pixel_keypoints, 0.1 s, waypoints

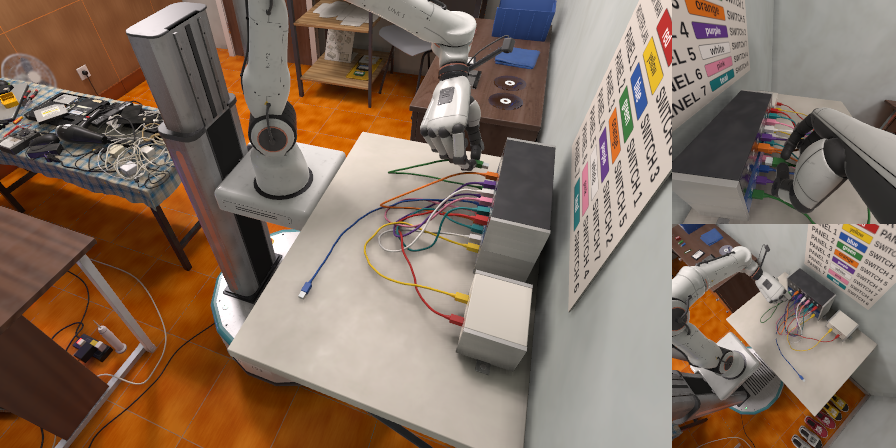R 310 -133 894, 43 80 42, -56 60 -57, 0, tips 25 52 155, 27 81 157, 9 64 89, -14 61 79, -31 59 73. Base. Camera 698, -5 -68 -73

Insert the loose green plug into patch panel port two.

R624342497643410497640417497t502513494i502487493m500500500r500500500l501499501 B500500500
